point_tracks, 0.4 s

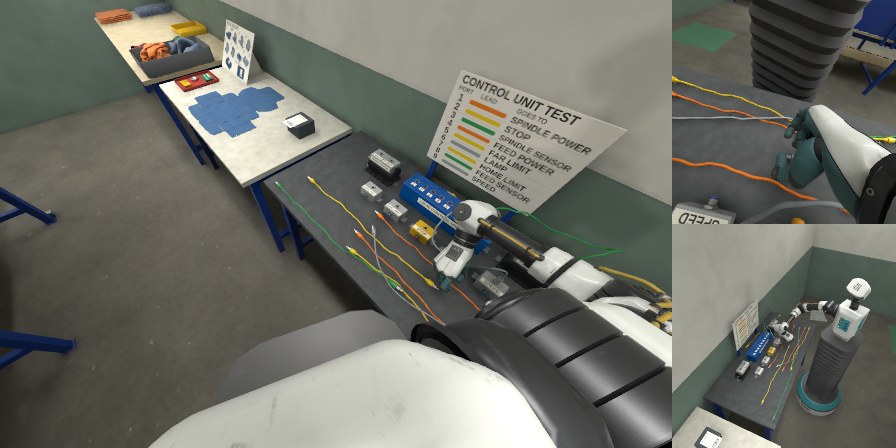R 352 185 670, 26 78 57, -83 48 -27, 13, tips 17 26 106, 18 67 108, 7 43 75, -10 40 66, -21 39 60. Base. Head -18 55. Camera 730, 0 -57 -82
0: (454.4, 257.1, 0.601)
1: (456.5, 281.8, 0.674)
2: (448.8, 288.0, 0.665)
3: (0.017, 0.026, 0.106)
4: (0.018, 0.067, 0.108)
5: (0.007, 0.043, 0.075)
6: (-0.010, 0.040, 0.066)
7: (-0.021, 0.039, 0.060)
base: (0.000, 0.000, 0.000)
head: (-0.323, 0.959)

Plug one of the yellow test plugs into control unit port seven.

0: (454.6, 257.3, 0.601)
1: (456.6, 281.9, 0.674)
2: (448.9, 288.1, 0.665)
6: (-0.010, 0.040, 0.067)
base: (0.011, 0.010, 0.113)
head: (-0.324, 0.959)
